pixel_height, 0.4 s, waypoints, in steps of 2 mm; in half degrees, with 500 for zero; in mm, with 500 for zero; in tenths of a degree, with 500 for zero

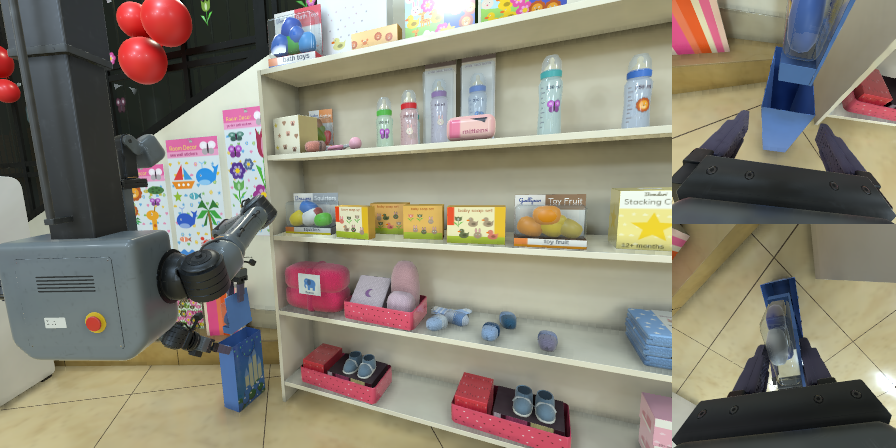R -430 492 1359, -4 100 -7, 87 0 -49, 44. L -485 652 1260, 40 58 71, 87 0 -49, 93. Base. Camera 937, -1 15 99, 100 5 0

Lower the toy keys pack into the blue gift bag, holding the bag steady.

R235297222501498500494 L217347141500499500500
